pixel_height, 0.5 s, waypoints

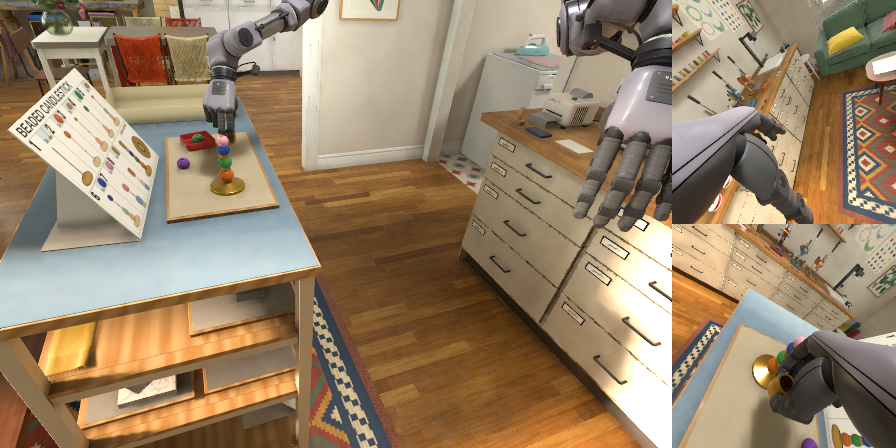R -263 414 974, -1 100 1, 4 1 -100, 22, tips 15 28 124, 22 66 126, 5 65 125, -12 41 58, -27 39 53. L 321 209 390, 0 100 0, 51 0 86, 96, tips 15 12 123, 26 -105 124, 5 -106 125, -16 -106 122, -40 -102 103. Base. Camera 542, 3 58 81, 100 -6 0

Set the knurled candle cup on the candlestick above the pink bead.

R223121180500384498485t502515496i499491498m500494498r500502498l500501498 L594189333 B500500500
